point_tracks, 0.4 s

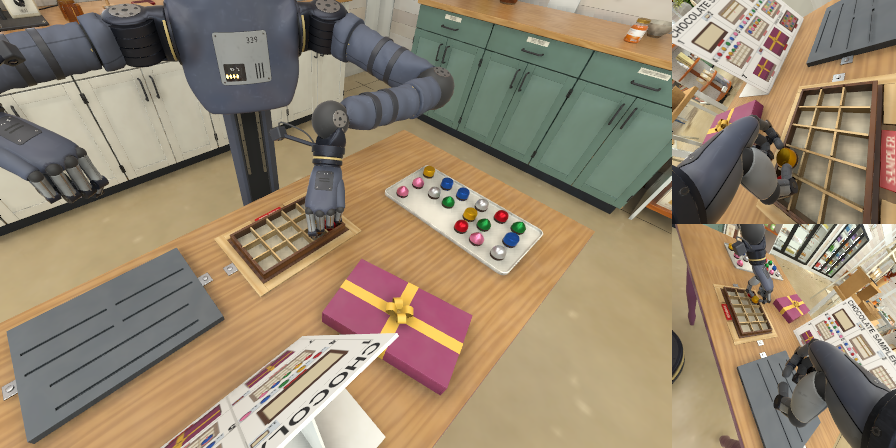R -386 -42 482, -4 69 72, 98 16 -10, 0, tips 17 35 107, 18 58 108, 7 43 74, -10 40 66, -21 39 60. L -42 8 676, -5 69 72, 7 -72 69, 13, tips 17 -26 107, 17 -65 108, 6 -44 67, -10 -41 59, -21 -41 54. Base. Camera 515, 4 -69 -72
0: (32.3, 124.0, 0.396)
1: (77.3, 194.9, 0.483)
2: (89.3, 197.0, 0.481)
3: (0.017, 0.035, 0.107)
4: (0.018, 0.058, 0.108)
5: (0.007, 0.043, 0.074)
6: (-0.010, 0.040, 0.066)
7: (-0.021, 0.039, 0.060)
10: (315.7, 183.1, 0.590)
11: (316.3, 221.3, 0.688)
12: (314.5, 232.6, 0.665)
13: (0.017, -0.026, 0.107)
14: (0.017, -0.065, 0.108)
15: (0.006, -0.044, 0.067)
16: (-0.010, -0.041, 0.059)
17: (-0.021, -0.041, 0.054)
base: (0.000, 0.000, 0.000)

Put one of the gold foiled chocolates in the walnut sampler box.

0: (32.3, 124.0, 0.396)
1: (77.1, 194.8, 0.483)
2: (89.4, 197.0, 0.481)
5: (0.006, 0.044, 0.074)
6: (-0.010, 0.040, 0.065)
7: (-0.022, 0.040, 0.059)
10: (315.6, 188.8, 0.600)
11: (316.2, 225.9, 0.698)
12: (314.5, 236.8, 0.675)
15: (0.006, -0.044, 0.066)
